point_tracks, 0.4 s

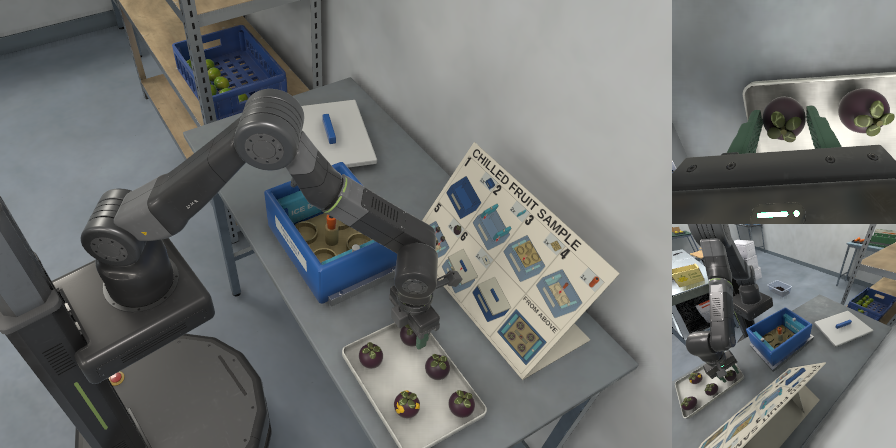R 162 228 1267, 7 64 77, 49 65 -58, 52. Base. Camera 1130, 0 -67 -74
0: (413.5, 300.7, 1.175)
1: (402.2, 318.5, 1.288)
2: (421.6, 344.2, 1.246)
base: (0.000, 0.000, 0.000)

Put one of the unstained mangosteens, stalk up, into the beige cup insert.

0: (414.0, 294.9, 1.161)
1: (403.2, 314.3, 1.273)
2: (421.4, 338.4, 1.234)
